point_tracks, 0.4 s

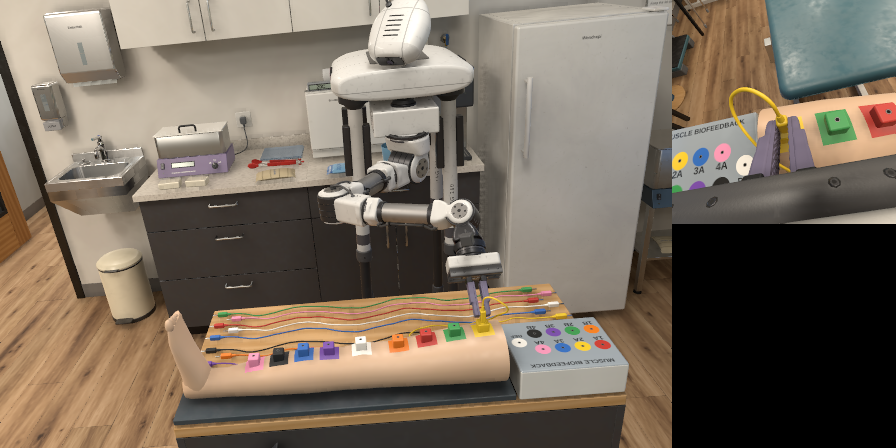R 307 183 1157, 7 90 -42, -99 10 4, 11. Base. Camera 1712, -9 -90 -42
0: (470.5, 256.9, 1.207)
1: (487.9, 309.1, 1.156)
2: (473.3, 310.5, 1.157)
base: (0.000, 0.000, 0.000)

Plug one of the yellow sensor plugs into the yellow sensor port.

0: (470.6, 256.8, 1.206)
1: (491.3, 308.8, 1.155)
2: (470.0, 310.7, 1.157)
